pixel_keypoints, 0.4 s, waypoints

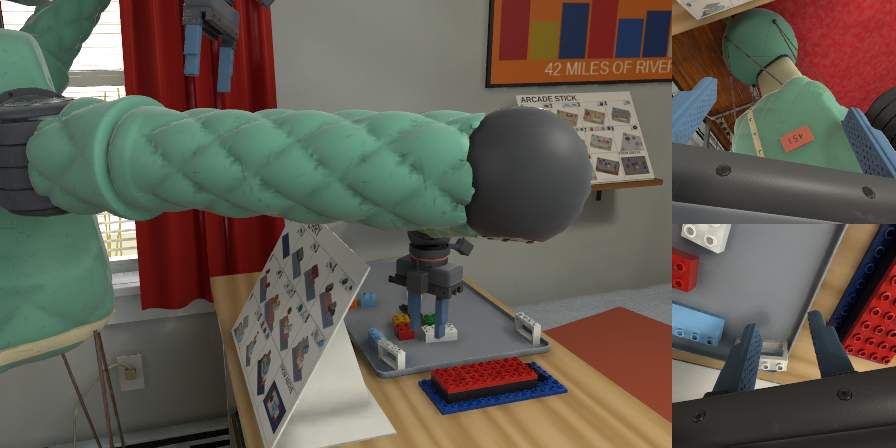R 162 182 1068, 1 97 26, 74 17 -65, 41. L -204 -236 967, -7 100 2, -22 0 -98, 110. Base. Camera 1336, -2 -96 -27

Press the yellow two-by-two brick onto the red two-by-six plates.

R573535587556622572588625598 L378168499
